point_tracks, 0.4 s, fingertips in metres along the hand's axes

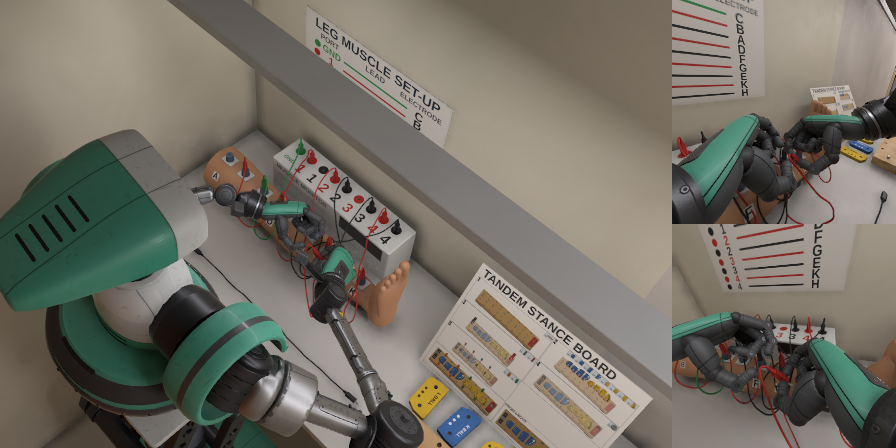R -40 77 1707, -47 -3 88, 71 -61 35, 1, tips 17 34 106, 19 56 108, 6 45 63, -10 42 56, -22 42 51. L -55 47 1690, 50 83 24, -86 50 5, 11, tips 17 -28 107, 17 -66 108, 6 -43 74, -10 -40 66, -21 -39 60. Base. Camera 2420, 6 -58 -81
0: (342.6, 261.1, 1.601)
1: (314.1, 259.8, 1.704)
2: (320.8, 253.9, 1.711)
3 thumb: (0.017, 0.034, 0.106)
4 index: (0.019, 0.056, 0.108)
5 middle: (0.006, 0.045, 0.063)
6 ring: (-0.010, 0.042, 0.056)
7 little: (-0.022, 0.042, 0.051)
10: (283.0, 199.0, 1.662)
11: (304.7, 247.4, 1.691)
12: (316.7, 240.4, 1.690)
13 thumb: (0.017, -0.028, 0.107)
14 index: (0.017, -0.066, 0.108)
15 middle: (0.006, -0.043, 0.074)
16 ring: (-0.010, -0.040, 0.066)
17 little: (-0.021, -0.039, 0.060)
base: (0.000, 0.000, 0.000)

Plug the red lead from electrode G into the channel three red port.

0: (335.5, 253.7, 1.594)
1: (315.0, 260.3, 1.703)
2: (321.7, 255.1, 1.710)
3 thumb: (0.018, 0.039, 0.104)
4 index: (0.020, 0.050, 0.104)
6 ring: (-0.011, 0.043, 0.056)
10: (282.9, 199.1, 1.662)
11: (304.8, 247.4, 1.691)
12: (316.5, 240.5, 1.690)
